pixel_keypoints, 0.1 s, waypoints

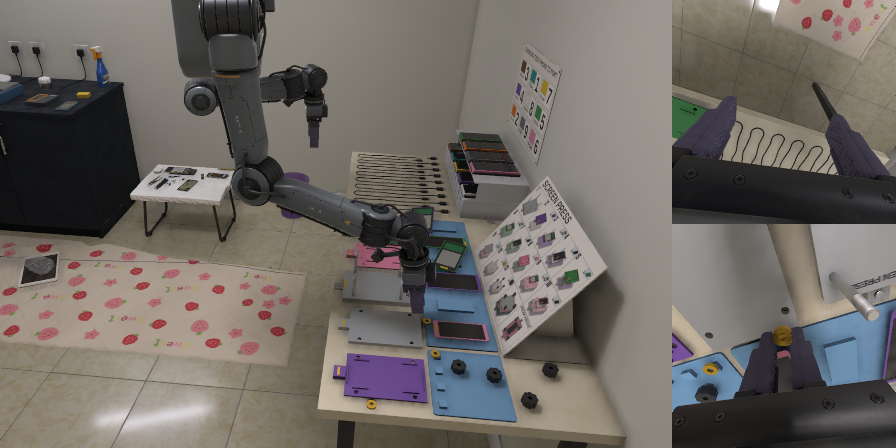R 196 193 1198, 15 86 49, 22 -51 83, 18. L -77 -293 1711, -3 86 52, -10 -52 85, 94. Base. Camera 828, 3 -86 -52

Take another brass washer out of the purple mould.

R598549519595615522596603517 L477320500 B500501500
